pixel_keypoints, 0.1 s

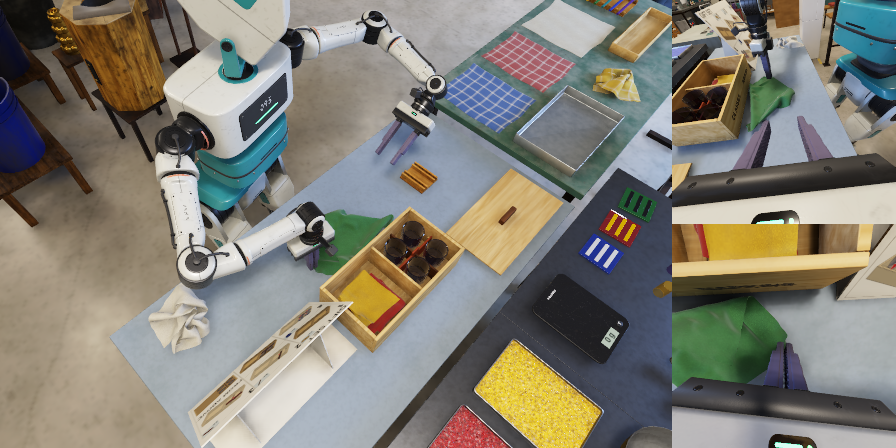R -73 122 1344, -2 54 84, -83 46 -32, 4. L 161 -217 1411, -59 80 15, -72 -60 35, 50. Base. Camera 1211, 4 -54 -84

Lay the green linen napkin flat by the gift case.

R474530502477558500473561503 L572351500 B500500500
